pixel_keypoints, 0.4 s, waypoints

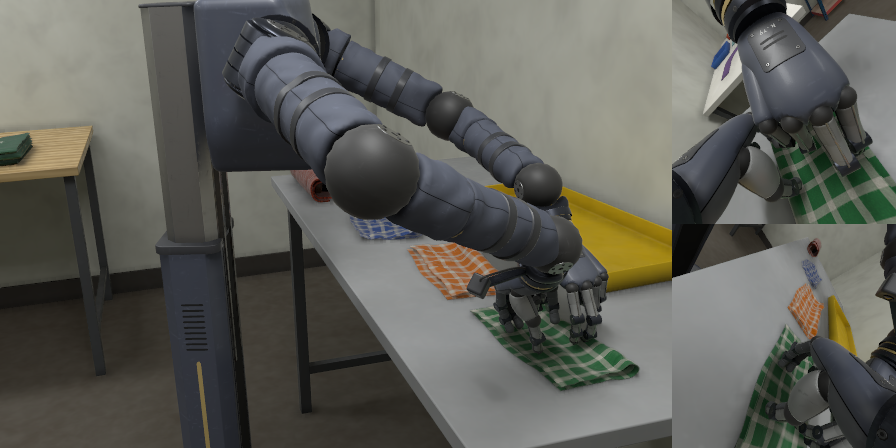R 284 164 1065, 28 87 42, -28 -34 90, 52, tips 15 12 125, 24 79 125, 6 80 125, -10 40 66, -21 39 59. L 354 156 1083, 11 94 32, -27 -29 92, 51, tips 15 -13 124, 23 -78 125, 6 -80 125, -10 -40 66, -22 -39 59. Base. Camera 530, -4 -95 -32

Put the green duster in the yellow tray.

R672572503697685508676657498t499505500i500492500m500492500r500500500l500500500 L727552503718647498739671508t500494500i500507500m500507500r500500500l500500499 B500500500
